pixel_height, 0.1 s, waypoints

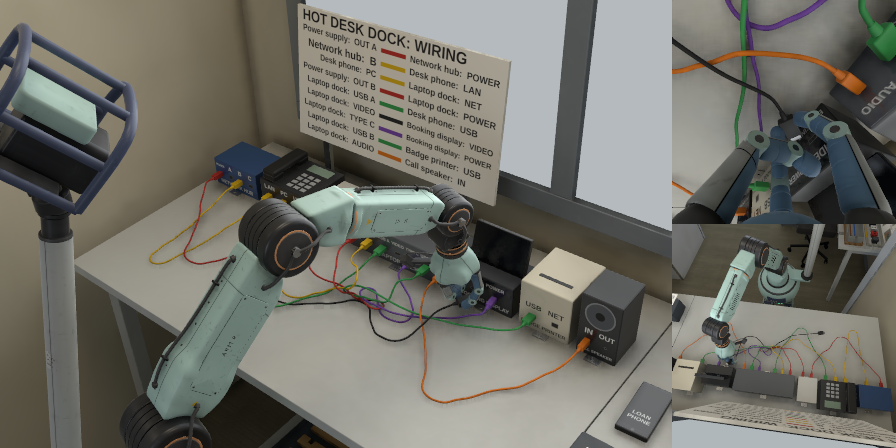R 170 1141 1319, 12 98 15, 64 -19 74, 25, tips 0 28 102, 14 13 149, -14 -1 147. Base. Camera 1179, -4 58 81, 100 7 0

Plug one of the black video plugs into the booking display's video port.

R456300030496500503484t500500501i478491489m521504492 B500499500
